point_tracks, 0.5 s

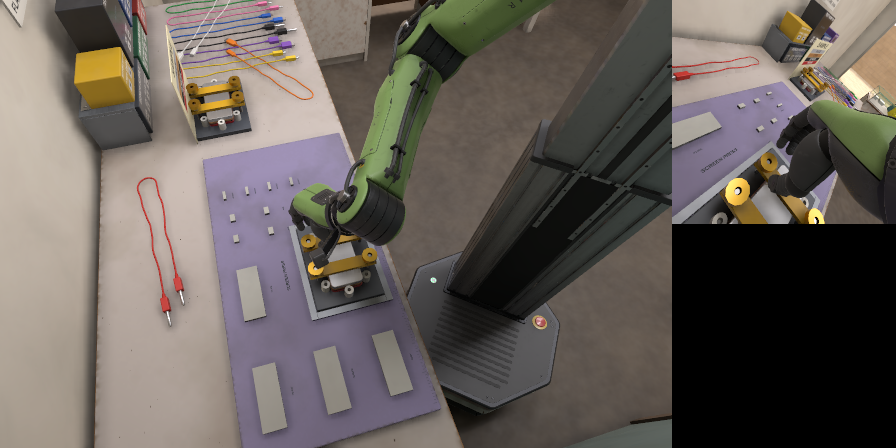R -40 16 719, -4 49 87, -62 -70 36, 36, tips 15 21 124, 24 73 125, 6 72 125, -10 40 66. Base. Camera 728, 1 -51 -86
0: (312.0, 194.7, 0.614)
1: (322.2, 243.5, 0.709)
2: (303.2, 220.8, 0.729)
3: (0.015, 0.021, 0.124)
4: (0.024, 0.073, 0.125)
5: (0.006, 0.072, 0.125)
6: (-0.010, 0.040, 0.066)
base: (0.000, 0.000, 0.000)

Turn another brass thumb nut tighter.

0: (310.0, 195.4, 0.615)
1: (322.8, 243.2, 0.710)
2: (300.4, 223.2, 0.728)
3: (0.015, 0.020, 0.124)
5: (0.006, 0.073, 0.125)
